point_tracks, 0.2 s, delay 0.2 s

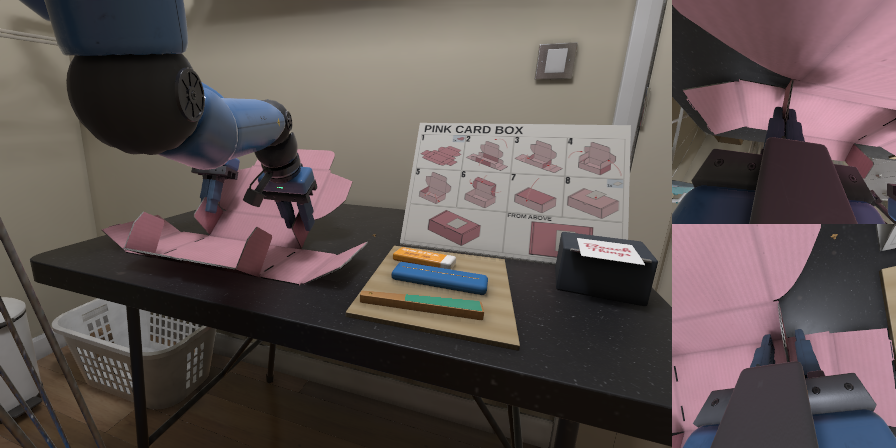R -74 -6 770, 17 72 67, 93 11 -35, 32. L -294 -39 863, -15 98 -9, 93 11 -35, 6. Base. Camera 259, 1 -97 -26
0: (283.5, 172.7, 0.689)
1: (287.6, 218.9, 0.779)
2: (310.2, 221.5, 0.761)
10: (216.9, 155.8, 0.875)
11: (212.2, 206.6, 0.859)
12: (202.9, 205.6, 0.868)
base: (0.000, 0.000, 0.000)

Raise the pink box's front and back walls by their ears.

0: (281.3, 161.6, 0.677)
1: (292.7, 210.4, 0.761)
2: (301.7, 211.3, 0.754)
10: (214.6, 158.2, 0.869)
11: (210.4, 209.8, 0.859)
12: (203.2, 208.9, 0.867)
